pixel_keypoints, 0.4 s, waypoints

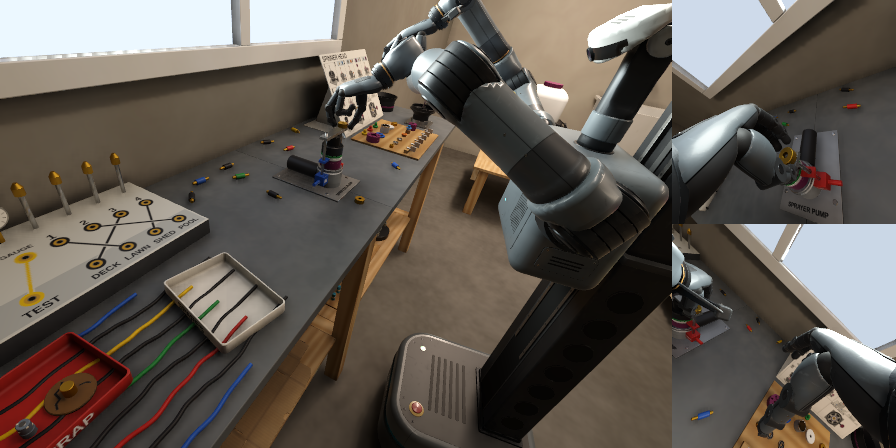R 204 -470 981, -13 81 57, -94 -28 18, 96, tips 17 -13 122, 29 106 123, 6 107 125, -18 107 121. L 18 -275 879, -26 80 54, 96 16 23, 32, tips 17 -22 123, 26 -71 125, 6 -71 125, -13 -40 67. Base. Camera 442, 13 -81 -57

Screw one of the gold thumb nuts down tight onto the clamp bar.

R577196500t500500500 L519277500513349499499344501t500495500i500505500m500505500r500500499 B500500501
